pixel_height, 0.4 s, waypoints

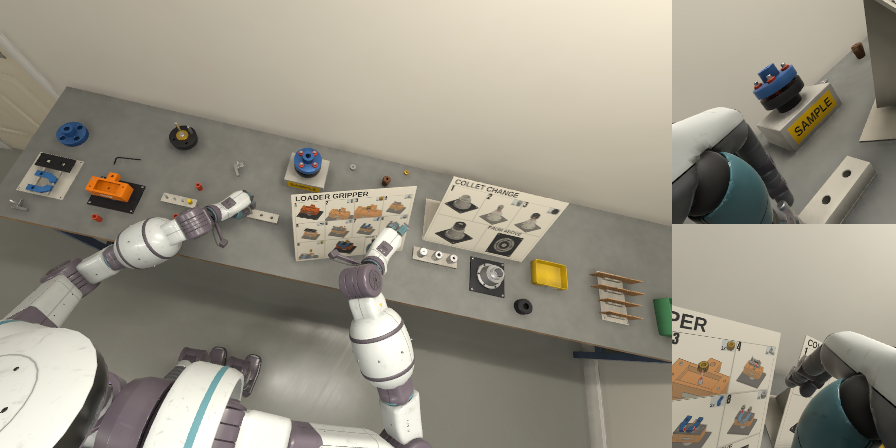R 253 923 291, 23 94 26, 63 -35 69, 119, tips 21 -14 152, 30 130 154, 6 130 155. L -202 1107 467, 19 95 25, -59 31 -75, 0, tips 21 -44 154, 24 -71 156, 8 -55 93. Base. Camera 1169, 10 93 35, 99 -11 0

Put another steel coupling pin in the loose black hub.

R382243246t500500500i500500500m500500500 L248207068500500500501t501490496i501509496m501501495 B500500500
